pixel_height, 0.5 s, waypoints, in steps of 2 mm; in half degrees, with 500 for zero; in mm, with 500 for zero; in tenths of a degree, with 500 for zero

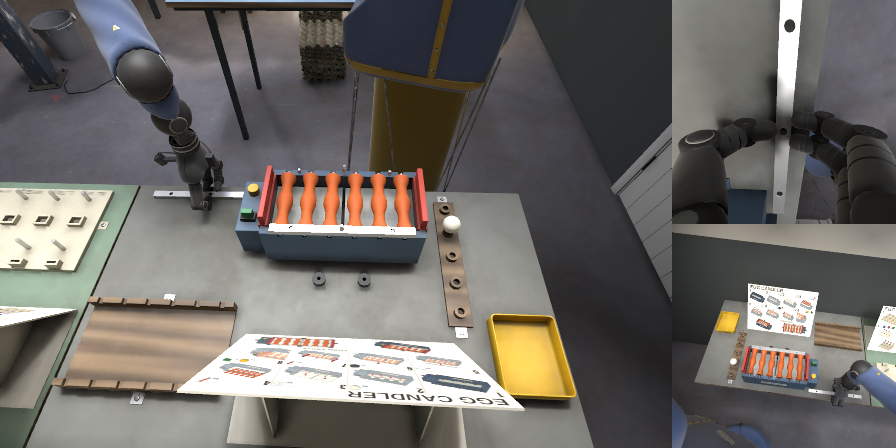R -341 748 594, 0 100 0, 4 0 100, 14, tips 0 -19 158, 15 17 160, -15 17 160. Base. Camera 1570, -2 83 56, 100 2 0

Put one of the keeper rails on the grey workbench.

R210195411500500500517t500491500i500509500m500509500 B500500500
